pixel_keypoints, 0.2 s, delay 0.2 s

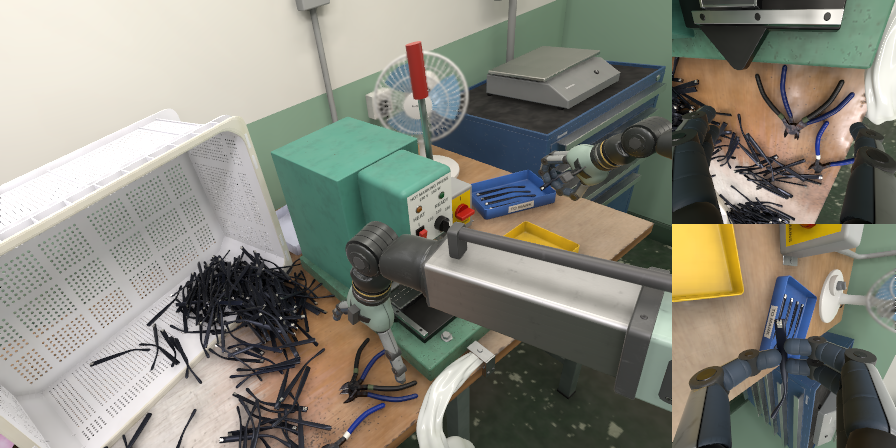R 507 -100 956, -21 23 95, -53 -85 8, 2, tips 0 -11 129, 12 8 130, -12 8 130. L 59 213 728, 3 73 68, 60 53 -60, 126, tips 0 82 142, 12 -80 143, -12 -80 143. Camera 1450, -19 -80 -57

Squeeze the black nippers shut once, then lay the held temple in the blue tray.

R756398508717427509713418508t500504497i500497499m500497498 L533615500t500499500i500499500m500499500
